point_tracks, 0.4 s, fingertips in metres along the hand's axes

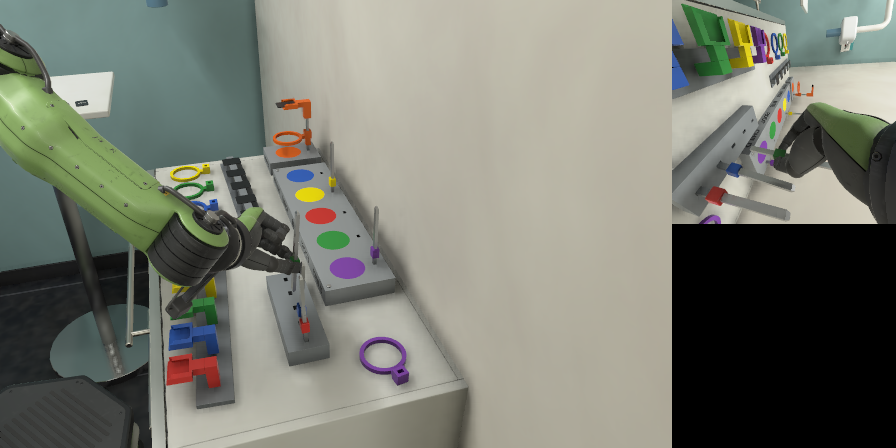R -64 53 806, 72 38 58, -33 -55 77, 2, tips 16 34 124, 17 59 125, 7 45 63, -10 43 55. Base. Camera 602, 0 -84 -54
0: (221.2, 228.6, 0.737)
1: (293.0, 264.3, 0.798)
2: (288.9, 255.0, 0.815)
3 thumb: (0.016, 0.034, 0.124)
4 index: (0.017, 0.059, 0.125)
5 middle: (0.007, 0.045, 0.063)
6 ring: (-0.010, 0.043, 0.055)
base: (0.000, 0.000, 0.000)

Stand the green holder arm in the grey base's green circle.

0: (221.3, 228.4, 0.737)
1: (292.9, 263.6, 0.799)
2: (289.2, 255.2, 0.814)
3 thumb: (0.018, 0.043, 0.121)
4 index: (0.018, 0.049, 0.122)
base: (0.000, 0.000, 0.012)
